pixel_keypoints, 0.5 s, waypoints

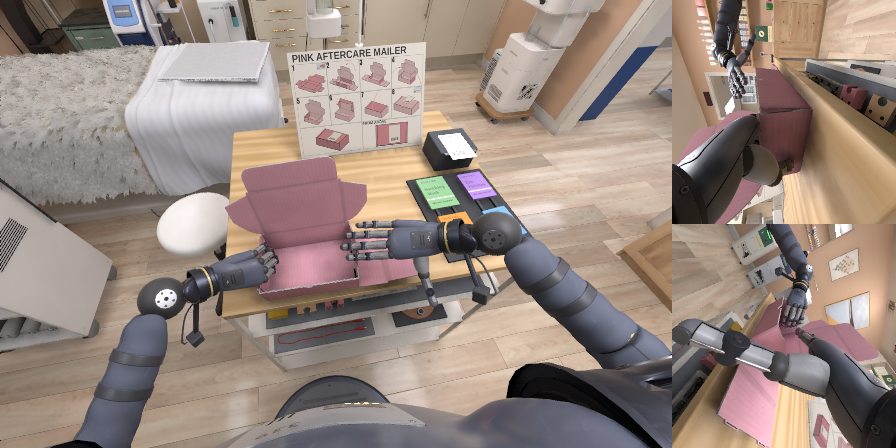R 114 59 604, -26 13 96, -96 2 -27, 96, tips 121 0 32, 27 145 96, 5 153 102, -18 145 98, -38 123 85. L -169 88 642, 14 -25 96, -98 6 16, 3, tips 15 -38 123, 21 -57 124, 3 -56 125, -12 -56 121, -28 -56 109. Base. Head -8 54. Camera 1481, 0 -59 -81

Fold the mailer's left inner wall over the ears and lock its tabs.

R550530492542500491497521477t500500500i500502498r501500499 L406591512426555509432555510t506470485i499512495m501508497r501507496l502502499 B500500500
